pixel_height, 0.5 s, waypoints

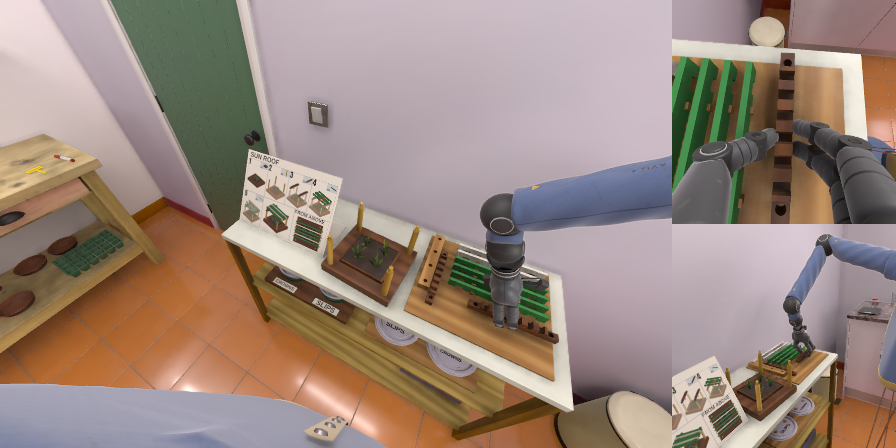R 488 693 325, 36 91 -20, -48 0 -88, 15, tips 0 -19 175, 15 19 177, -15 19 177. Base. Camera 747, 0 71 71, 100 1 0

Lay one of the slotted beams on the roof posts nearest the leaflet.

R484287127500473500485t500525488i500482493m500481493 B500500500
